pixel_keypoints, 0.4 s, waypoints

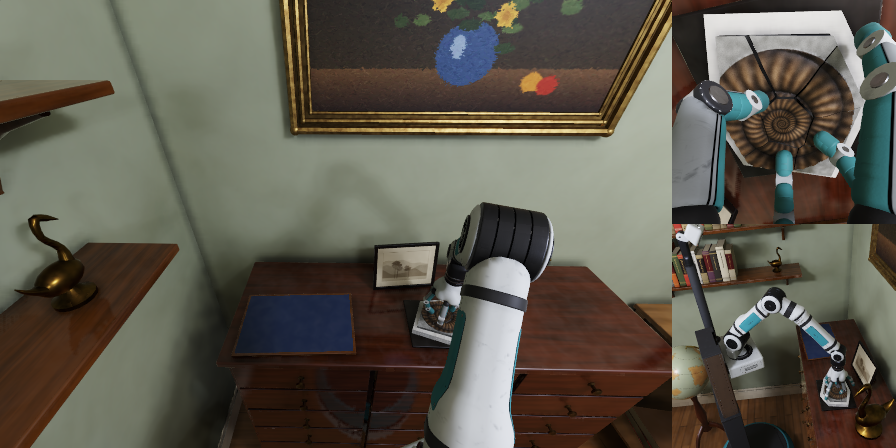R 356 292 917, 0 83 56, -92 22 -32, 57, tips 0 -35 147, 90 -29 145, 23 31 146, -21 29 146, -89 -29 145. Base. Camera 813, 0 -83 -56

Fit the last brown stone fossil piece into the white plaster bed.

R615587490617619493597632490t500497500i506498497m500500500r498504501l494498497 B500500500
